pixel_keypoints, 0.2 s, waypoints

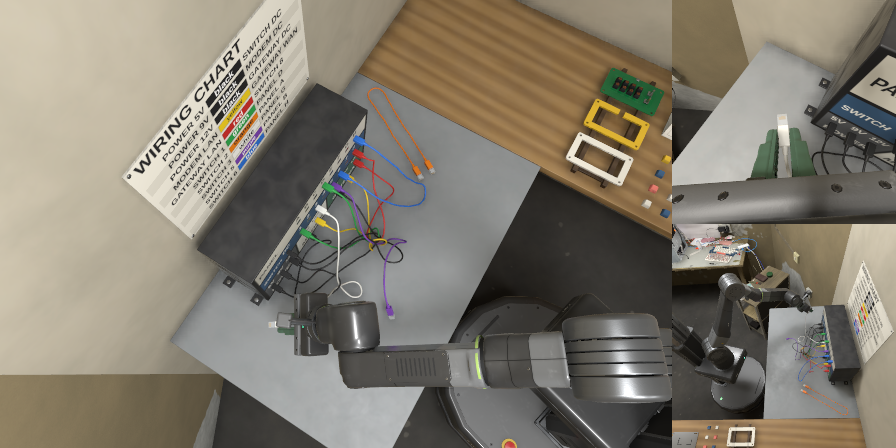R -103 201 950, -60 17 78, -2 -98 19, 12. Base. Camera 1878, -1 -30 -95

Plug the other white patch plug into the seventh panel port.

R497621473460629478461613476
